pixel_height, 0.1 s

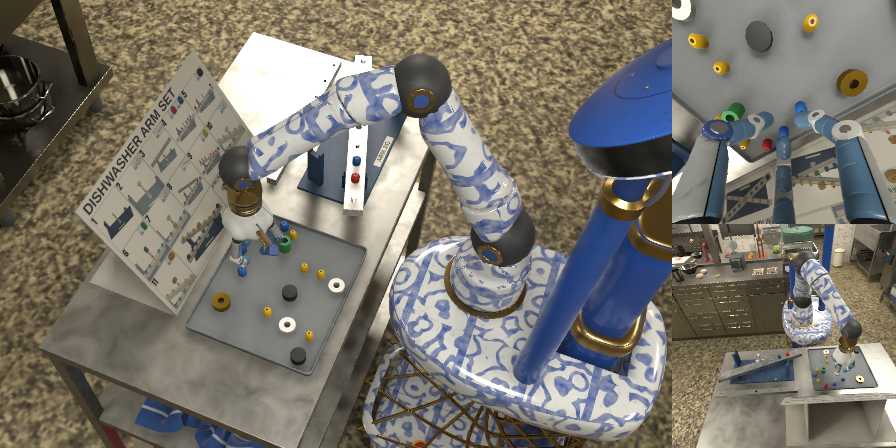R -125 1289 815, 1 100 0, -100 1 -5, 28, tips 0 -22 146, 19 11 146, -19 11 146. Base. Camera 1360, 2 83 56, 100 -3 0

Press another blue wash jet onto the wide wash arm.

R240258055500499501500t500500500i500500500m500499500 B500500500
